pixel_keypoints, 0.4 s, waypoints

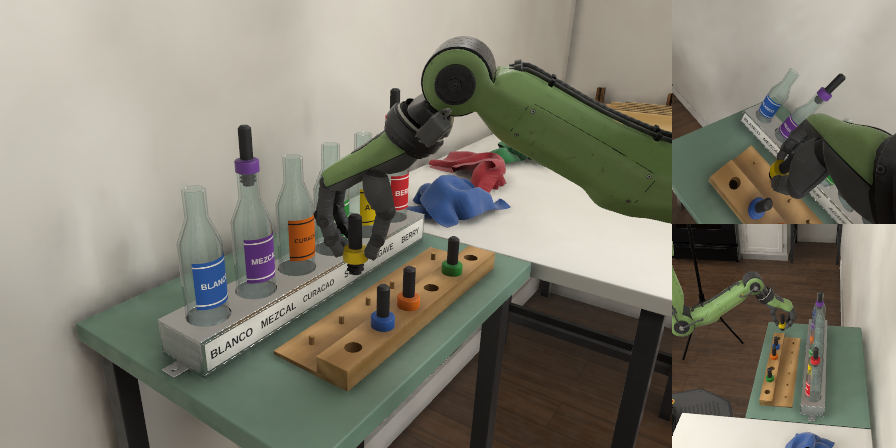R 21 25 664, 1 92 38, -92 -14 37, 22, tips 15 27 124, 21 64 126, 4 64 125, -13 59 122. Base. Camera 1237, -1 -92 -38

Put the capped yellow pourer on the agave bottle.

R521263600528411593514404594t501510498i500494499m500496499r500501500 B500500500
